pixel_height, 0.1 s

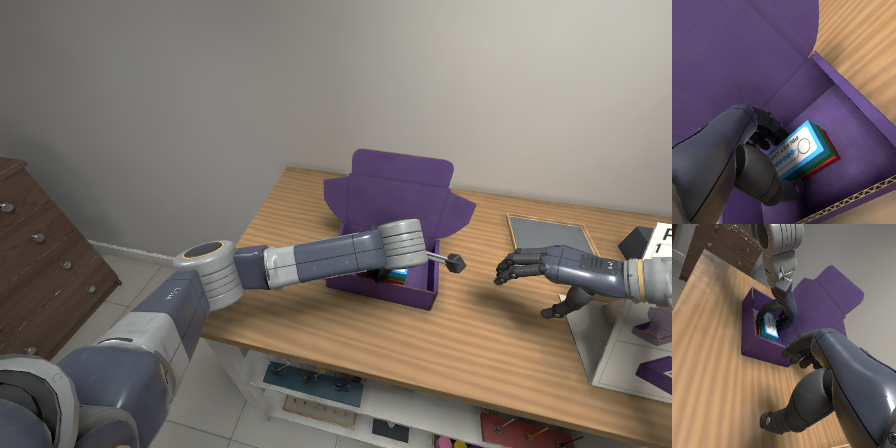R 330 446 283, -24 95 19, -76 -31 58, 76, tips 15 1 124, 21 92 126, 4 92 125, -12 93 121, -27 94 107. L 111 531 421, -15 98 9, -26 4 -97, 55, tips 15 -12 124, 21 -82 126, 4 -82 126, -13 -82 121, -28 -84 109. Base. Head 12 44. Camera 574, 0 70 72, 100 0 0

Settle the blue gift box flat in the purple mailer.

R524294128500500500501t500500500i500500500m500500500r500500500l500500500 L384260052500500500503t500503500i500498500m500498500r500497500l501497500 B500500500
